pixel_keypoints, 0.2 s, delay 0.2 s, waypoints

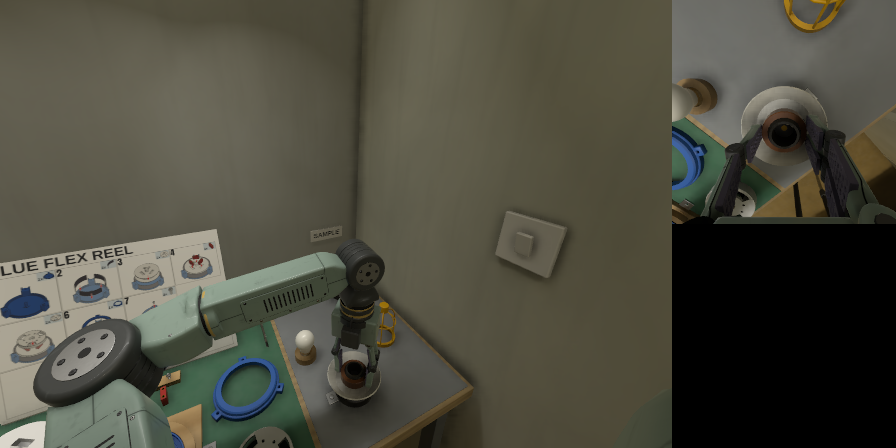R 38 296 531, 0 93 37, 95 12 -30, 54. Base. Camera 534, 0 -93 -37

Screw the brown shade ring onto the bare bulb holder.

R519645500511693535524734464 B500499500
